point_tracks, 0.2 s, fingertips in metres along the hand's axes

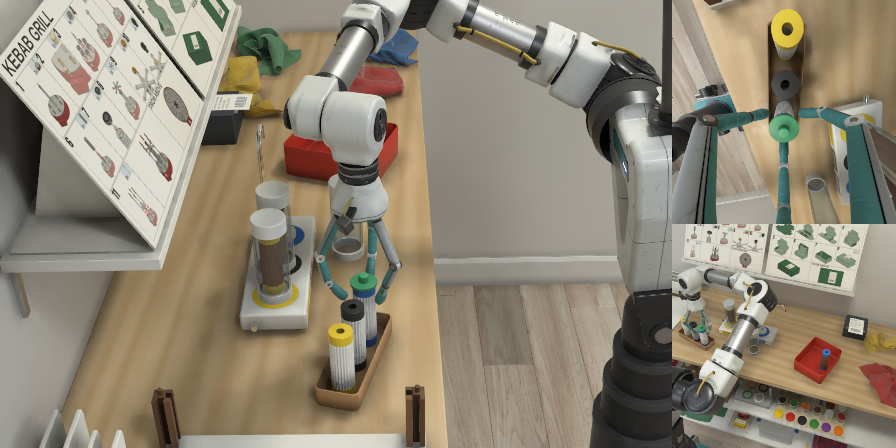R 43 101 1557, 5 84 54, -70 -36 62, 51, tips 0 -32 199, 28 16 199, -28 16 199. Base. Camera 1042, -5 -84 -54
0: (360.0, 223.2, 1.492)
1: (379.5, 297.4, 1.535)
2: (346.7, 279.0, 1.579)
3 thumb: (0.000, -0.032, 0.199)
4 index: (0.028, 0.016, 0.199)
5 middle: (-0.028, 0.016, 0.199)
base: (0.000, 0.000, 0.000)

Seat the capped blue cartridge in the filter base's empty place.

0: (360.0, 223.3, 1.492)
1: (378.0, 296.7, 1.537)
2: (348.1, 279.9, 1.577)
3 thumb: (0.000, -0.028, 0.199)
4 index: (0.024, 0.014, 0.199)
5 middle: (-0.023, 0.014, 0.199)
